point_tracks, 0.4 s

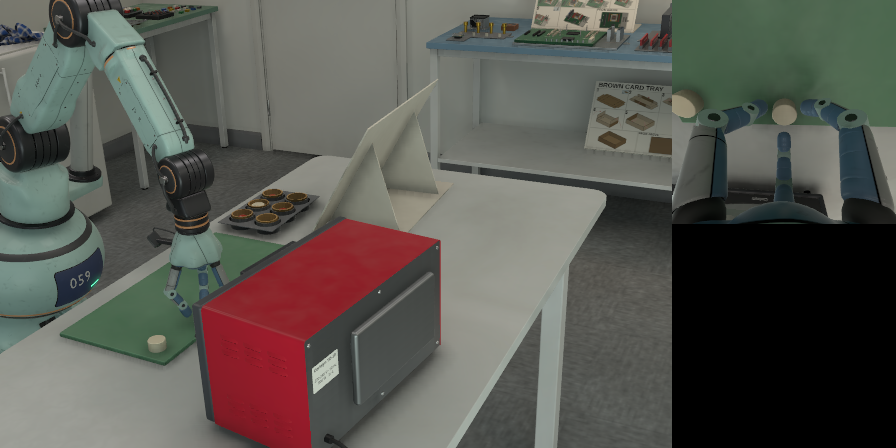R -241 145 1546, 5 92 40, 83 -26 49, 44, tips 0 -30 147, 26 15 147, -26 15 147. Base. Camera 1520, -5 -92 -40
0: (193.8, 242.9, 1.498)
1: (185.2, 308.6, 1.530)
2: (217.6, 297.8, 1.561)
3: (0.000, -0.030, 0.147)
4: (0.026, 0.015, 0.147)
5: (-0.026, 0.015, 0.147)
base: (0.000, 0.000, 0.000)

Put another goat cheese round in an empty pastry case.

0: (194.3, 247.7, 1.502)
1: (186.3, 313.0, 1.534)
2: (217.7, 302.4, 1.564)
3: (0.000, -0.027, 0.147)
4: (0.024, 0.014, 0.147)
5: (-0.024, 0.014, 0.146)
